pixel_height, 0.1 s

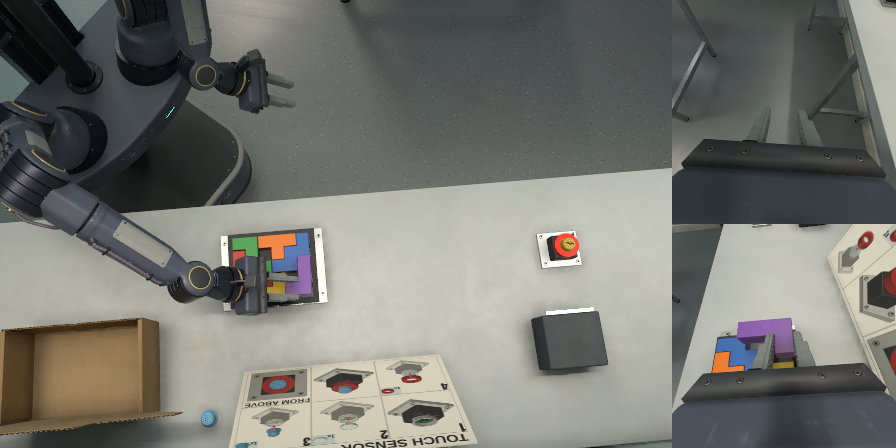R -93 1219 163, 78 62 3, 5 -2 -100, 26. L -108 1228 604, 76 65 8, 10 0 -99, 37. Base. Camera 1309, 0 97 24, 100 0 0

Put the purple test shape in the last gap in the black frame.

R291287079501497501474 L288093080 B500500500
